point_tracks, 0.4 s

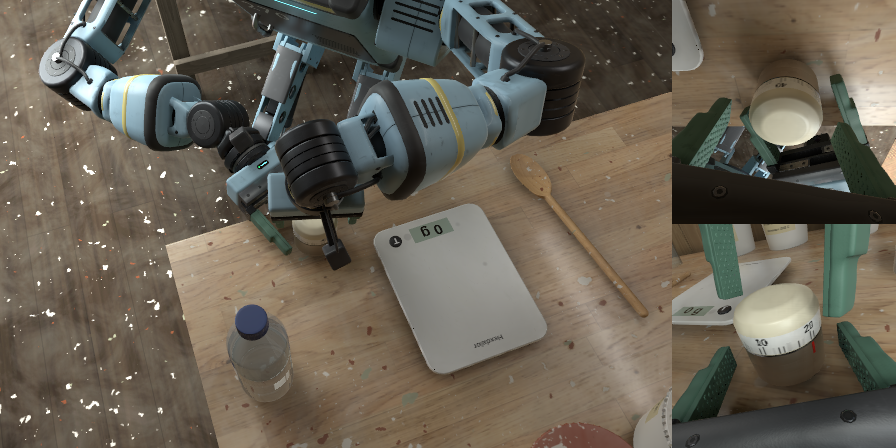R -36 2 907, 66 72 -20, -74 58 -35, 87. L -27 -10 859, -3 25 97, -100 5 -5, 86. Camera 1713, 1 -51 -86
0: (255.4, 164.8, 0.930)
1: (337.1, 203.1, 0.925)
2: (280.5, 246.9, 0.888)
10: (315.1, 188.7, 0.743)
11: (275.4, 217.9, 0.857)
12: (354.3, 213.9, 0.861)

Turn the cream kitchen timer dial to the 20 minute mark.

0: (225.4, 132.3, 0.943)
1: (308.6, 167.8, 0.940)
2: (245.7, 213.9, 0.899)
10: (323.9, 139.9, 0.696)
11: (276.0, 177.9, 0.809)
12: (368.9, 173.5, 0.815)
